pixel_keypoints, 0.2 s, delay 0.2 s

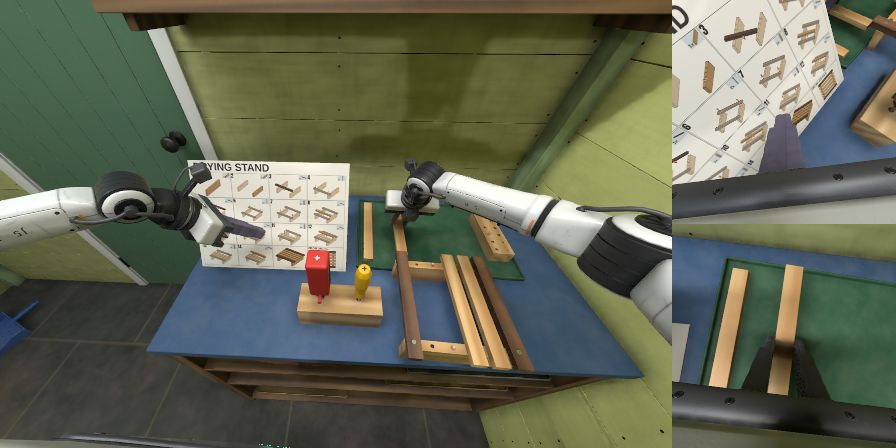R 200 -8 718, 3 33 94, 100 7 -6, 27. L -192 21 554, 45 23 86, 70 51 -51, 0. Base. Head 5 45. Camera 1358, 0 -71 -71

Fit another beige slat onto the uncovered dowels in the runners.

R585456361567484383574484385 L377493500425515496419507503
